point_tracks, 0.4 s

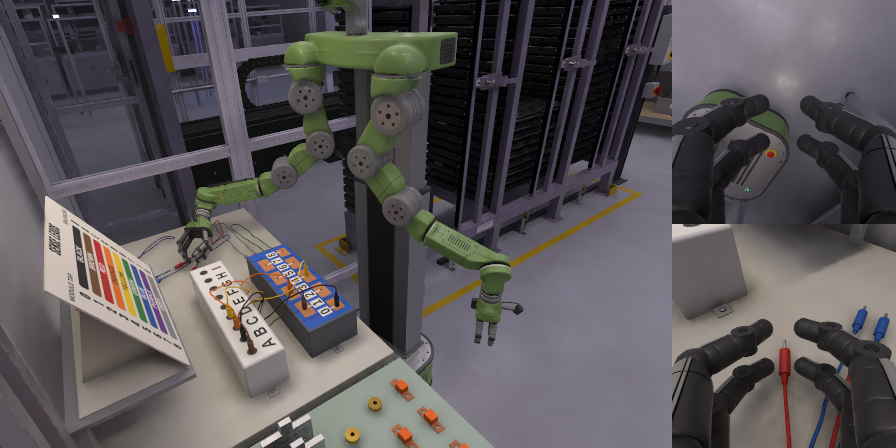R -482 109 1325, -2 81 -58, -100 3 8, 16, tips 18 -16 147, 18 16 147, -18 16 146, -18 -17 146. L 453 342 1212, 6 87 48, -35 47 -81, 24, tips 18 20 146, 18 -20 147, -18 -20 147, -18 20 147. Base. Camera 1586, -6 -87 -49
0: (198.7, 226.3, 1.395)
1: (195.9, 255.6, 1.324)
2: (185.5, 255.8, 1.326)
3: (0.018, -0.016, 0.147)
4: (0.018, 0.016, 0.147)
5: (-0.018, 0.016, 0.146)
6: (-0.018, -0.017, 0.146)
10: (488.0, 304.6, 1.154)
11: (482.8, 340.0, 1.195)
12: (483.5, 330.0, 1.230)
13: (0.018, 0.020, 0.146)
14: (0.018, -0.020, 0.147)
15: (-0.018, -0.020, 0.147)
16: (-0.018, 0.020, 0.147)
base: (0.000, 0.000, 0.000)

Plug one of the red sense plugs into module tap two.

0: (200.6, 232.5, 1.408)
1: (197.5, 261.9, 1.337)
2: (187.5, 262.0, 1.340)
5: (-0.018, 0.016, 0.147)
6: (-0.018, -0.016, 0.146)
10: (488.0, 304.8, 1.155)
11: (482.8, 340.1, 1.195)
12: (483.5, 330.2, 1.230)
16: (-0.018, 0.019, 0.147)
